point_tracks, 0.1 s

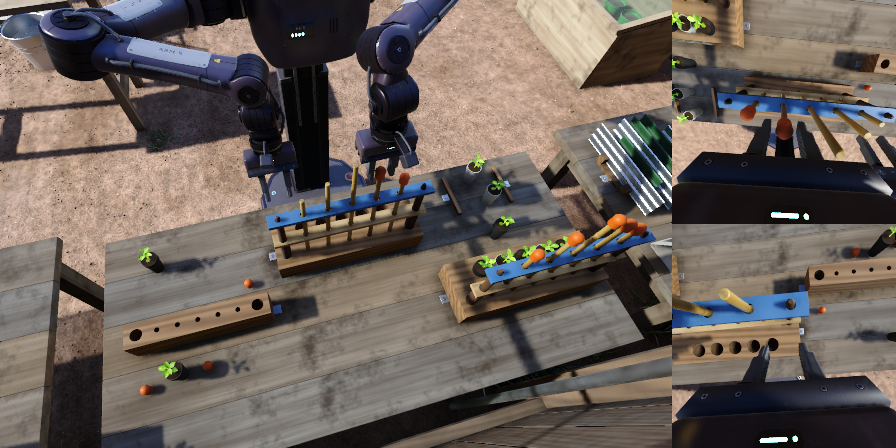R -138 -73 909, 8 74 67, -97 22 -12, 41. L 96 -113 819, 0 47 88, -97 23 -13, 36. Base. Camera 1780, 1 -47 -88
0: (267.2, 148.9, 0.829)
1: (290.0, 189.7, 0.913)
2: (264.7, 195.2, 0.906)
10: (386.5, 132.5, 0.714)
11: (367.2, 173.4, 0.816)
12: (391.9, 168.0, 0.823)
base: (0.000, 0.000, 0.000)

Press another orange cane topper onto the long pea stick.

0: (267.0, 148.2, 0.829)
1: (289.9, 189.1, 0.913)
2: (264.6, 194.6, 0.906)
10: (386.5, 131.4, 0.713)
11: (367.1, 172.5, 0.815)
12: (391.9, 167.1, 0.822)
